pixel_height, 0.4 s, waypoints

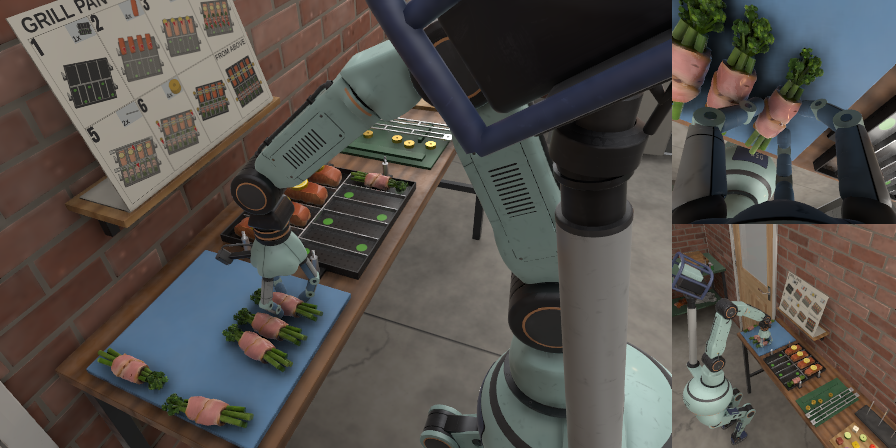R -153 656 625, 0 100 0, 44 0 90, 41, tips 0 -33 147, 22 14 147, -22 13 146. Base. Camera 692, -6 62 78, 100 10 0

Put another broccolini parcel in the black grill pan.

R286293046500500500483t500506498i496494498m503497500
